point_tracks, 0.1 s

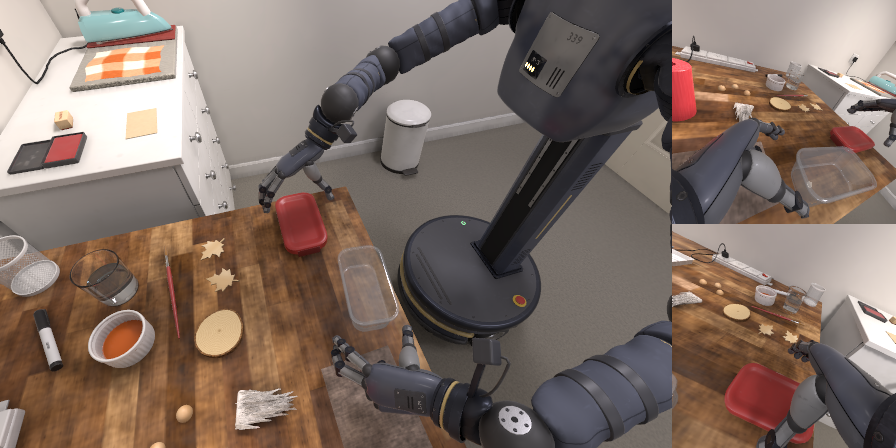R -81 -44 691, 4 83 56, -96 19 -22, 96, tips 15 -23 117, 21 118 117, 4 118 118, -13 118 114, -28 115 94. L 61 187 517, -17 -27 95, 98 -16 13, 96, tips 15 12 123, 23 -106 124, 6 -106 125, -10 -40 66, -22 -39 60. Camera 587, 0 -63 -77
0: (291.6, 149.9, 0.624)
1: (323.7, 197.9, 0.703)
2: (271.4, 207.5, 0.678)
3: (0.015, -0.023, 0.117)
4: (0.021, 0.118, 0.117)
5: (0.004, 0.118, 0.118)
6: (-0.013, 0.118, 0.114)
7: (-0.028, 0.115, 0.094)
10: (399.0, 395.6, 0.403)
11: (406.0, 330.5, 0.525)
12: (337.5, 345.3, 0.509)
13: (0.015, 0.012, 0.123)
14: (0.023, -0.106, 0.124)
15: (0.006, -0.106, 0.125)
16: (-0.010, -0.040, 0.066)
17: (-0.022, -0.039, 0.060)

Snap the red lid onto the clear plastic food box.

0: (291.7, 149.8, 0.624)
1: (323.8, 197.9, 0.703)
2: (271.5, 207.4, 0.678)
3: (0.015, -0.024, 0.116)
4: (0.021, 0.117, 0.117)
6: (-0.013, 0.119, 0.115)
7: (-0.028, 0.116, 0.094)
10: (414.4, 399.2, 0.401)
11: (418.0, 332.8, 0.522)
12: (349.5, 347.6, 0.507)
16: (-0.010, -0.041, 0.066)
17: (-0.021, -0.039, 0.060)
